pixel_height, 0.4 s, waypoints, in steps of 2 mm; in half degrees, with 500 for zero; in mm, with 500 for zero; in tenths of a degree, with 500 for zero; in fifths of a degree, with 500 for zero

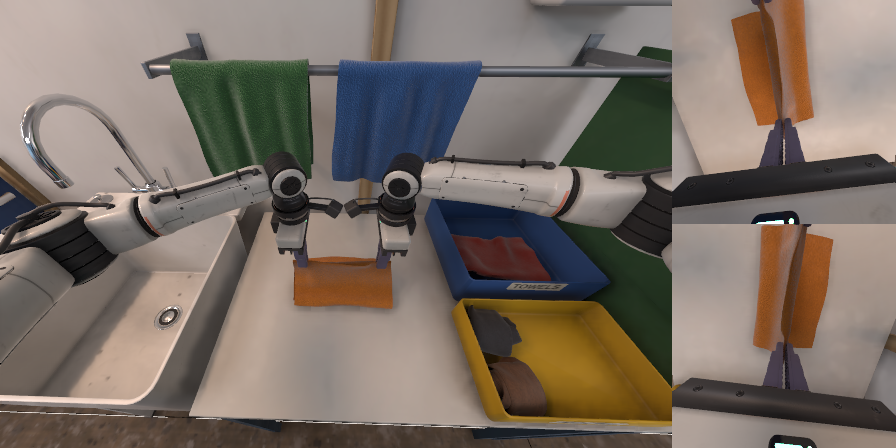R 114 466 331, 1 100 5, 3 -5 100, 5. L -84 466 334, 1 100 4, -3 4 -100, 5. Base. Head 0 45. Camera 1358, 0 71 71, 100 0 0

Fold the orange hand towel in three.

R378258431498500500501 L304257431498500501501 B500500500 E501500
